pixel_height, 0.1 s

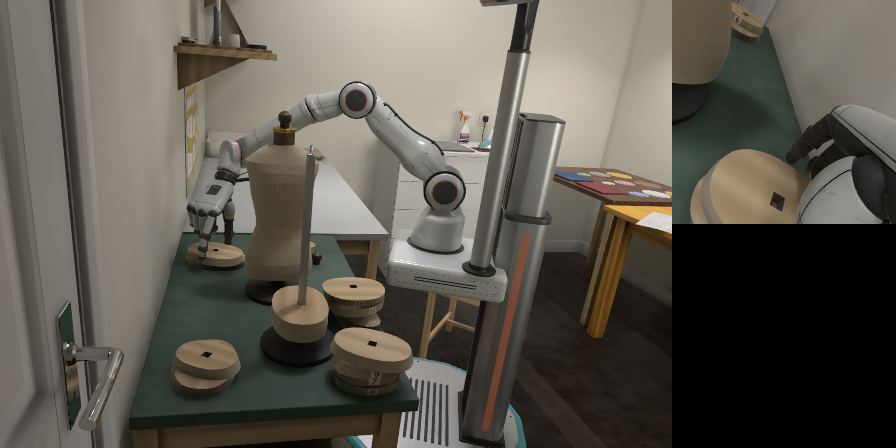R -309 556 1358, 1 100 -6, -34 -6 -94, 79, tips 21 0 177, 21 137 178, 9 64 89, -15 61 80, -31 59 73. Base. Camera 608, 3 32 95, 100 -8 0

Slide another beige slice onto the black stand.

R215237079498502495517t500486499i500511498m500499508r500497508l500498505 B500500500
